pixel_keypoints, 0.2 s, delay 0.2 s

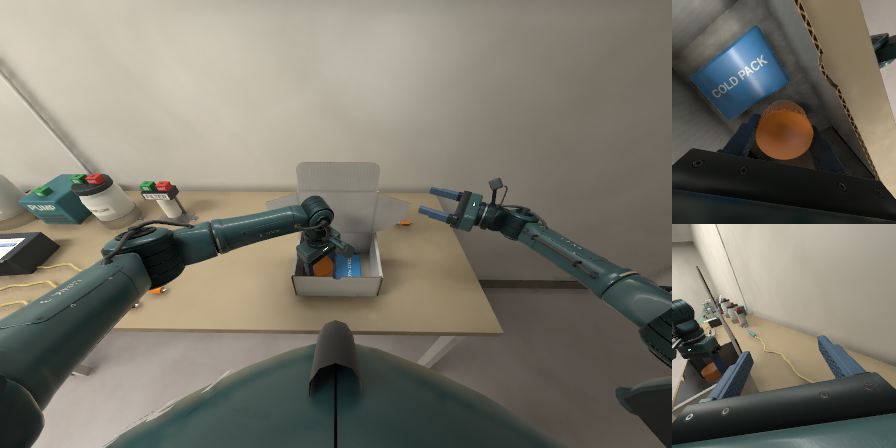R 262 -67 629, -83 -33 45, 55 -59 58, 90. L -43 125 639, 0 71 70, -72 48 -49, 64. Base. Head 0 45. Camera 587, 0 -71 -70

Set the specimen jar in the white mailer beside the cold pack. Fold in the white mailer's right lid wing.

R639483500 L482527517475579519494556511 B500500500 E500500
